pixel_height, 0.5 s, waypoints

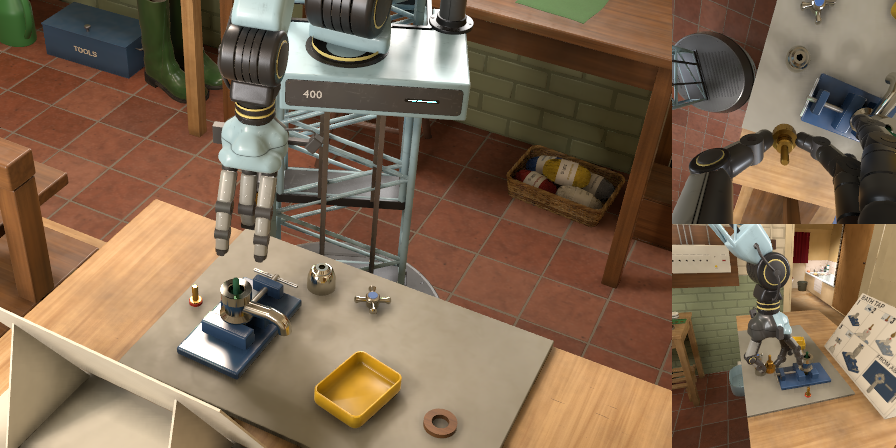R -88 1011 1293, 0 100 0, -18 -1 -98, 26, tips 0 -26 174, 30 97 176, 0 24 177, -30 94 176. Base. Camera 1144, 2 63 78, 100 -4 0

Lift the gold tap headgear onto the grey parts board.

R258233069500606500485t500530486i500500500m500455475r500500500 B500500500
